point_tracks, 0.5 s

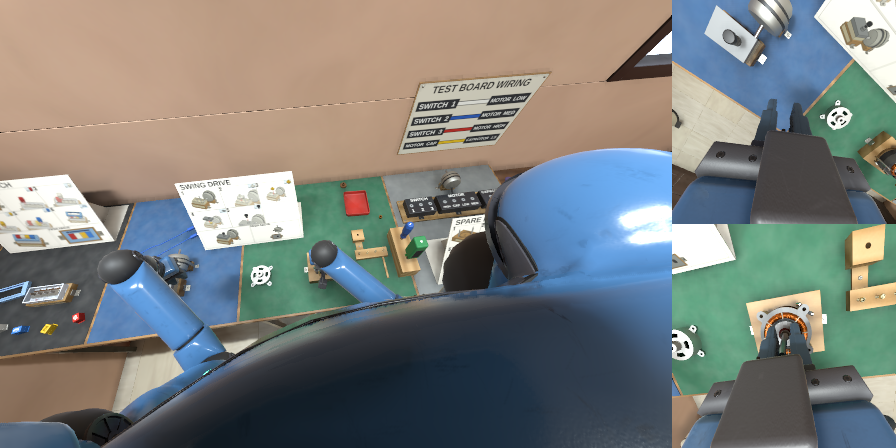R -44 122 830, -5 18 98, 99 -13 8, 19. L -494 166 699, -12 33 94, 82 -50 28, 22. Base. Camera 1740, 0 -49 -87
0: (323.3, 254.5, 0.712)
1: (317.9, 256.5, 0.828)
2: (328.5, 255.1, 0.831)
10: (152.0, 271.5, 0.586)
11: (183.4, 272.5, 0.704)
12: (169.9, 280.1, 0.693)
base: (0.000, 0.000, 0.000)

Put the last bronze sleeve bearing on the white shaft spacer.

0: (323.6, 239.8, 0.708)
1: (318.2, 244.0, 0.825)
2: (328.8, 242.6, 0.828)
